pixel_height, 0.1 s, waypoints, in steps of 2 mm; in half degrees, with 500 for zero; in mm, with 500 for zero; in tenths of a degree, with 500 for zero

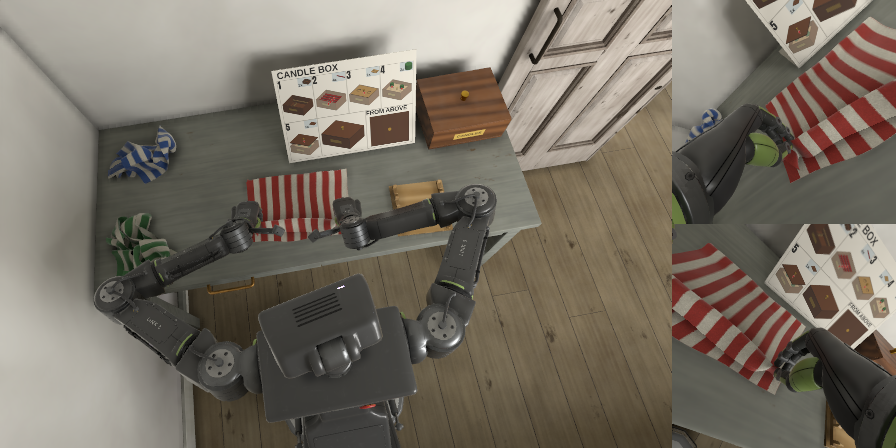R -3 1183 475, 0 100 5, -18 -5 98, 0, tips 17 41 124, 23 56 126, 6 55 126, -10 43 56, -22 42 51. L -254 1183 468, 0 100 4, 7 4 -100, 0, tips 18 -47 122, 24 -58 126, 5 -51 123, -10 -43 56, -22 -41 51. Base. Camera 2052, -2 93 36, 100 2 0

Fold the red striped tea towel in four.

R340220433t501518493i497488495m499490495r499500501l500500500 L256223432t499487494i497513495m500506496r500500500l501500501 B500500500
